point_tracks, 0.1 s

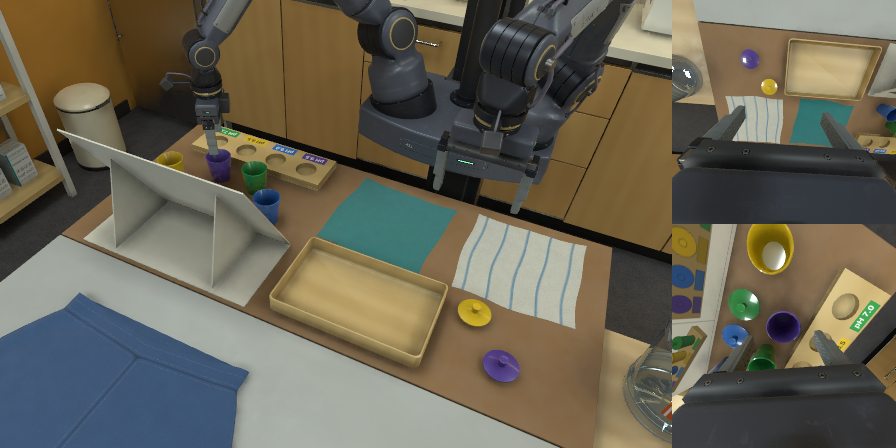R -292 -208 1229, -3 72 69, -8 -69 72, 86. L 215 -49 777, -3 72 69, -90 -32 30, 110. Base. Camera 822, 3 -73 -69
0: (207.0, 92.4, 1.146)
1: (212.3, 149.9, 1.190)
2: (216.2, 125.0, 1.267)
10: (495.2, 123.7, 0.694)
11: (435.1, 178.7, 0.796)
12: (518.8, 204.1, 0.758)
base: (0.000, 0.000, 0.000)

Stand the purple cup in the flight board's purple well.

0: (207.8, 96.6, 1.153)
1: (213.0, 153.7, 1.198)
2: (216.9, 128.7, 1.274)
10: (495.2, 123.6, 0.694)
11: (435.0, 178.7, 0.796)
12: (518.6, 204.1, 0.758)
